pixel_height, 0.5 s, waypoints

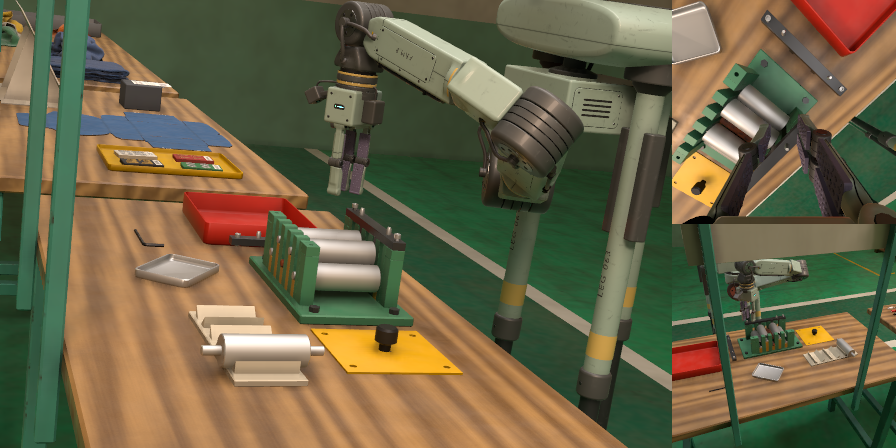R 52 316 1733, -1 100 0, 52 1 85, 34. Base. Camera 474, 3 22 98, 99 -13 0

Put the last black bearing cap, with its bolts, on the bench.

R375205140499579499500 B500500500
